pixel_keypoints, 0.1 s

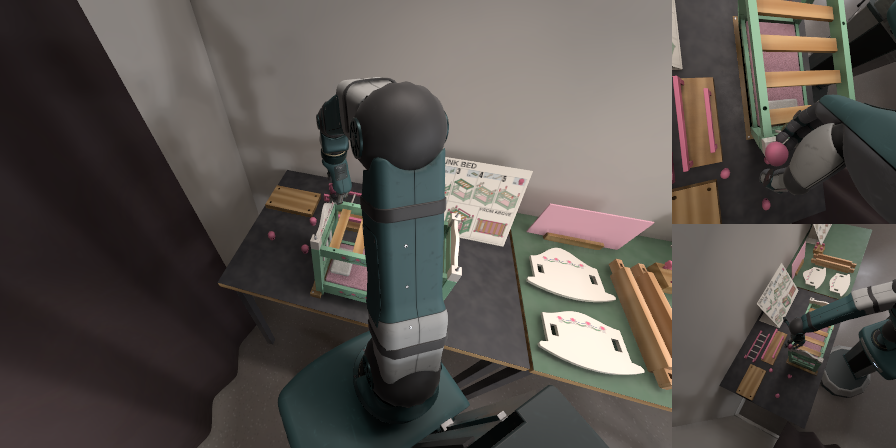R -6 -112 819, -27 10 96, 35 94 0, 39, tips 16 19 124, 21 73 125, 4 73 125. Base. Camera 895, 0 -64 -77

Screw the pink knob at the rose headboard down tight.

R513426505495435500500450502t501518497i500489498m500494498 B500500500
